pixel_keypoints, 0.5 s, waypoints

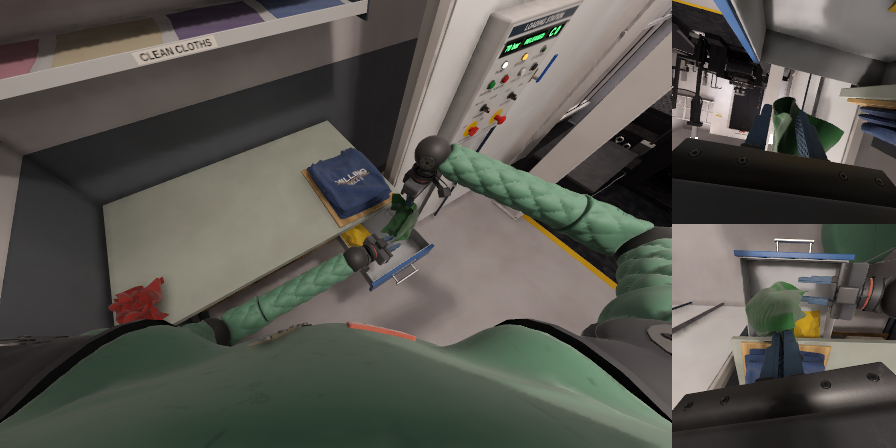R 252 -76 764, 0 52 85, -68 62 -38, 3. L 233 72 900, 80 -24 55, -53 -72 45, 31. Base. Head 0 58. Camera 1666, 0 -52 -85

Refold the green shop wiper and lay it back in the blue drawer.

R584429500573463498571467503 L537538501554519498561529504 B500500500 E500499
